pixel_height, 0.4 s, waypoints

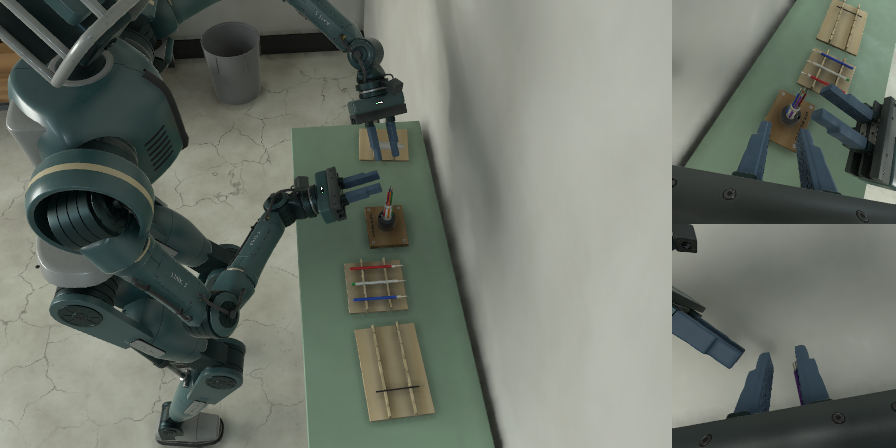R 75 1009 898, 94 -31 10, 10 0 -100, 25. L 102 992 965, 22 75 -62, -94 0 -33, 28. Base. Camera 1154, 0 79 62, 100 0 0

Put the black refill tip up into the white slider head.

R366197156495486525500 L385152162 B500500500
